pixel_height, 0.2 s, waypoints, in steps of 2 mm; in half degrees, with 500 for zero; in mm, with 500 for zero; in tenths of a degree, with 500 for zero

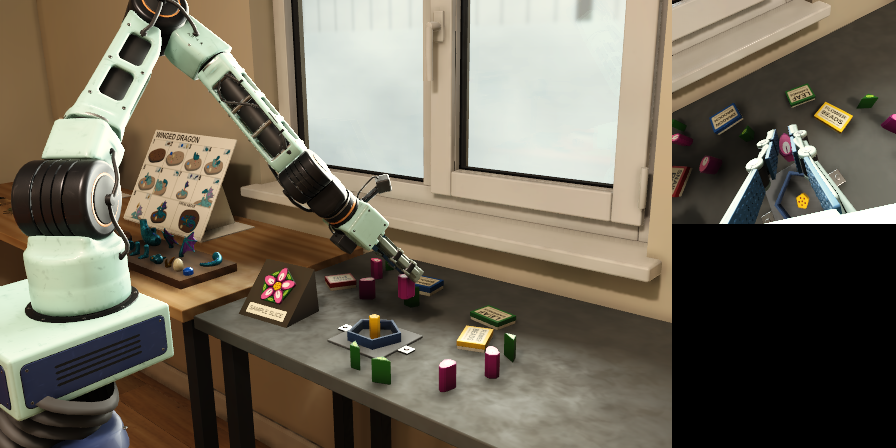R 115 420 1199, 62 71 35, 49 1 -87, 18. Base. Camera 1343, -1 27 96, 100 4 0

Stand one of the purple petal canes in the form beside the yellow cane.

R402272460499534499484 B500500500
